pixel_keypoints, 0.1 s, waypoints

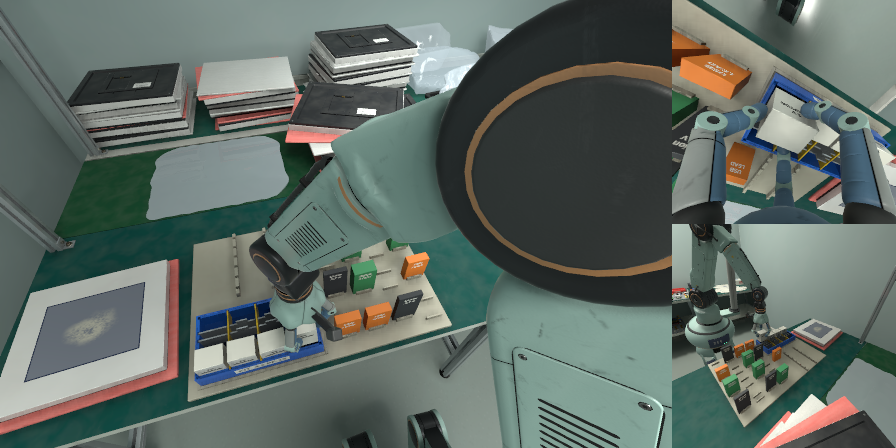R -65 202 600, 1 66 75, -96 21 -17, 43, tips 0 -29 146, 26 15 146, -26 14 146. Base. Camera 1437, 0 -66 -75

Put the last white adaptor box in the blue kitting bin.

R462614529479651522456661526t500506498i491496497m508496497 B500501500
